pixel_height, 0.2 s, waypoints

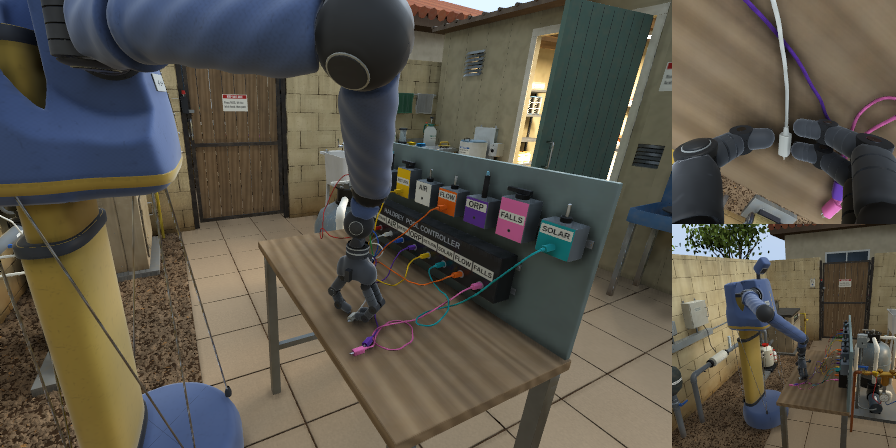R 61 541 797, -1 100 0, 84 1 -55, 20, tips 0 -23 159, 15 20 160, -15 20 160. Base. Camera 550, 1 33 94, 100 -2 0

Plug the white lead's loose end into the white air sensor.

R353315003500499500493t500503500i500495500m500495500 B500500500
